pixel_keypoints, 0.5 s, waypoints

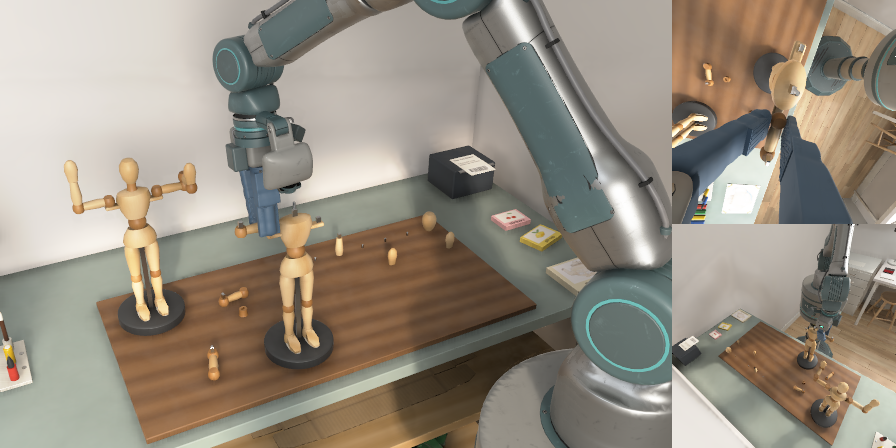R -104 3 1108, 7 92 38, 45 31 -84, 18. Camera 844, 0 -86 -51

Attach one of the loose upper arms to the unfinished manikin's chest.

R423396504428503502436514505
